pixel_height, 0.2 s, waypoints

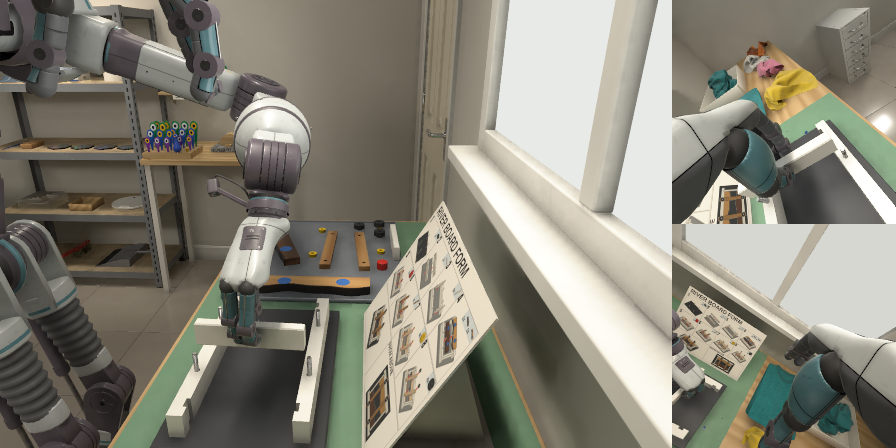R -180 29 421, 0 100 0, 100 0 -5, 119, tips 21 -14 152, 30 130 154, 6 130 155. L -136 411 624, -1 100 3, 9 -3 100, 11, tips 21 -42 153, 33 -73 155, 9 -73 154. Base. Camera 561, 0 36 93, 100 1 0

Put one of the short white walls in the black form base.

R122076533500500500500t500500500 L237376112499499499489t502483495i498510497m499508496 B500500500
